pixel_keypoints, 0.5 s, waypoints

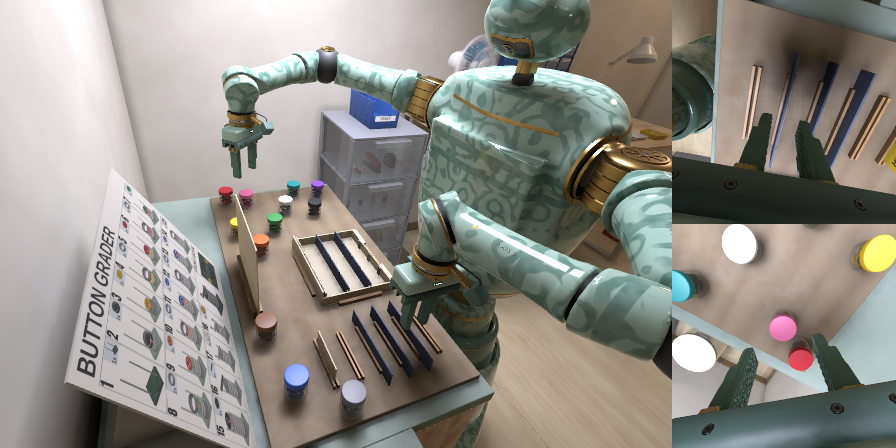R -242 -147 949, -9 83 55, -37 48 -79, 58. L 140 169 637, -9 83 55, -92 14 -37, 26. Base. Camera 552, 9 -83 -55

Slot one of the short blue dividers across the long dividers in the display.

R406350500 L590580520565657519585649516 B500500500
